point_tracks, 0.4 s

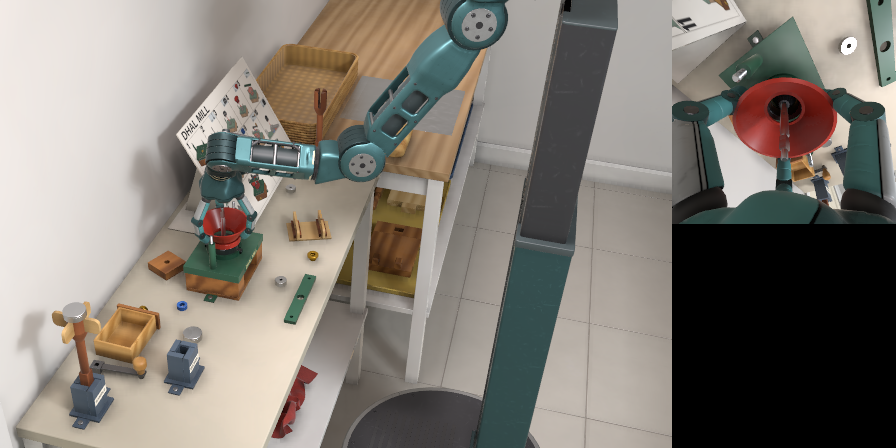R -240 9 1868, -4 81 58, 23 57 -79, 81, tips 0 -54 152, 40 23 152, -41 23 152. Base. Camera 1229, 4 -81 -58
0: (220.4, 180.0, 1.799)
1: (219.7, 214.0, 1.908)
2: (225.8, 241.2, 1.829)
3: (0.000, -0.054, 0.152)
4: (0.040, 0.023, 0.152)
5: (-0.041, 0.023, 0.152)
base: (0.000, 0.000, 0.000)

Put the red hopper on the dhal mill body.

0: (220.2, 183.4, 1.804)
1: (220.0, 219.2, 1.908)
2: (225.2, 242.3, 1.840)
3: (0.000, -0.047, 0.152)
4: (0.027, 0.020, 0.150)
5: (-0.027, 0.022, 0.150)
